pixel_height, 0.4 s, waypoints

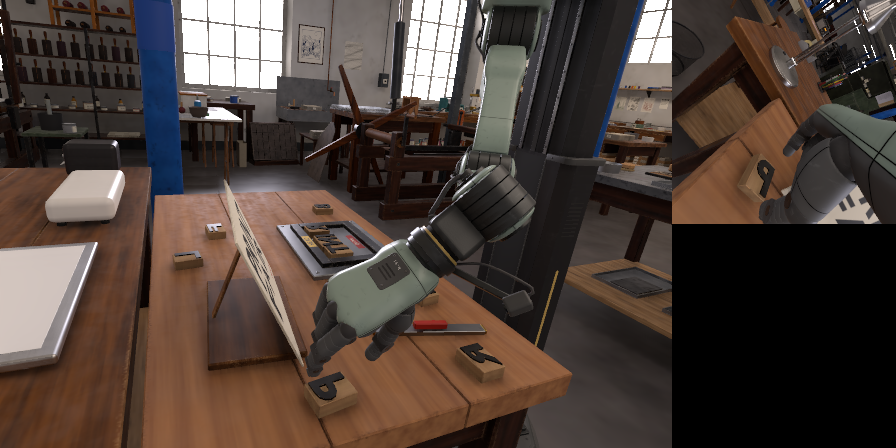R 37 330 419, -22 93 29, -87 -5 -49, 45, tips 20 12 149, 20 100 150, 8 52 89, -13 49 80. Base. Camera 403, 3 34 94, 100 -8 0

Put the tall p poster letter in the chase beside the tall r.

R343365061500500500501t500500500i500500500m500500500r500500500
